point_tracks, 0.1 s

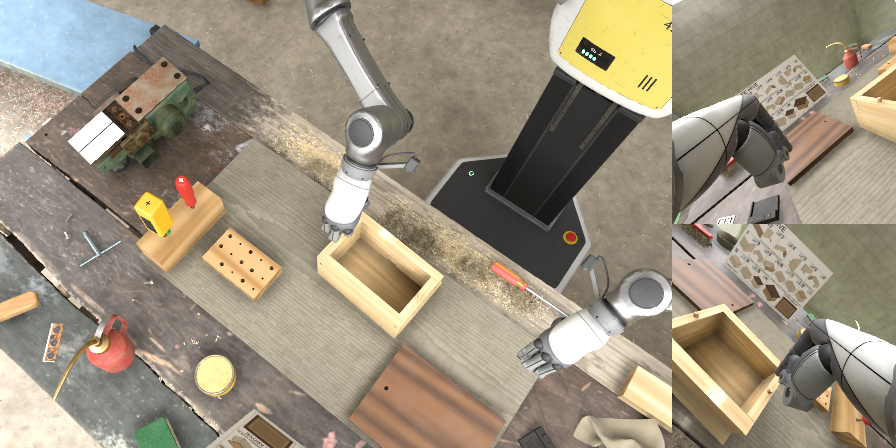R 23 14 1161, -2 40 92, -45 82 -36, 0, tips 23 48 86, 19 51 134, 7 47 81, -11 43 71. L 341 237 1066, -34 48 81, 75 -38 54, 0, tips 22 -48 87, 19 -52 134, 6 -47 81, -11 -43 72. Base. Camera 2055, 2 -40 -92
0: (349.7, 203.9, 1.051)
1: (349.1, 225.8, 1.165)
2: (344.6, 234.1, 1.158)
3: (0.023, 0.048, 0.086)
4: (0.019, 0.051, 0.134)
5: (0.007, 0.047, 0.081)
6: (-0.011, 0.043, 0.071)
10: (567.6, 332.1, 0.969)
11: (526.9, 351.3, 1.071)
12: (520.5, 356.9, 1.061)
13: (0.022, -0.048, 0.087)
14: (0.019, -0.052, 0.134)
15: (0.006, -0.047, 0.081)
16: (-0.011, -0.043, 0.072)
base: (0.000, 0.000, 0.000)

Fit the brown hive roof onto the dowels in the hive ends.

0: (348.1, 214.3, 1.051)
1: (349.8, 236.5, 1.163)
2: (345.0, 244.7, 1.156)
3: (0.023, 0.048, 0.087)
6: (-0.011, 0.043, 0.072)
10: (565.5, 345.6, 0.968)
11: (523.1, 362.0, 1.071)
12: (517.0, 368.0, 1.060)
13: (0.023, -0.048, 0.087)
14: (0.019, -0.052, 0.135)
